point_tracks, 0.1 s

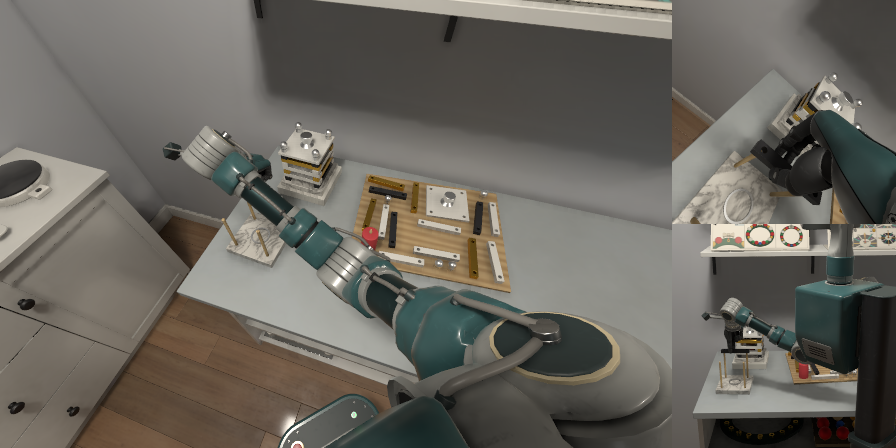R -212 -87 706, -1 61 79, 21 -77 60, 13, tips 16 32 126, 21 61 127, 4 59 126, -10 40 66, -21 39 60. Base. Head -26 54. Camera 672, 0 -59 -81
0: (238.8, 149.9, 0.610)
1: (248.6, 193.3, 0.696)
2: (253.7, 184.2, 0.715)
3: (0.016, 0.032, 0.126)
4: (0.021, 0.061, 0.127)
5: (0.004, 0.059, 0.126)
6: (-0.010, 0.040, 0.066)
7: (-0.021, 0.039, 0.060)
base: (0.000, 0.000, 0.000)
head: (-0.459, 0.936)

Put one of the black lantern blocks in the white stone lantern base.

0: (239.7, 152.0, 0.615)
1: (250.3, 193.1, 0.704)
2: (253.5, 187.4, 0.716)
3: (0.016, 0.048, 0.121)
4: (0.021, 0.055, 0.125)
5: (0.004, 0.051, 0.122)
